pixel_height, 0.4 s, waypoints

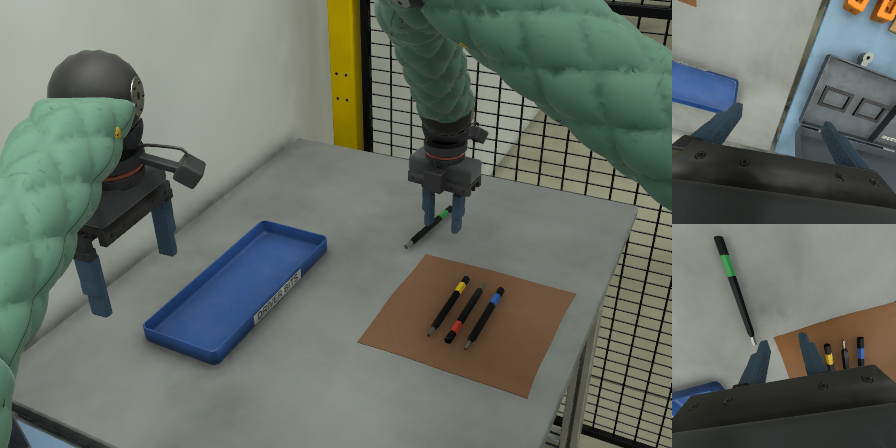R 151 697 1117, 0 100 -1, 83 0 -56, 40. L -242 486 694, 0 100 0, -41 0 -91, 110. Base. Camera 766, -2 53 85, 100 4 0

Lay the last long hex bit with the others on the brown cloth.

R431193069501505500500 L134272279500500500500 B500500500
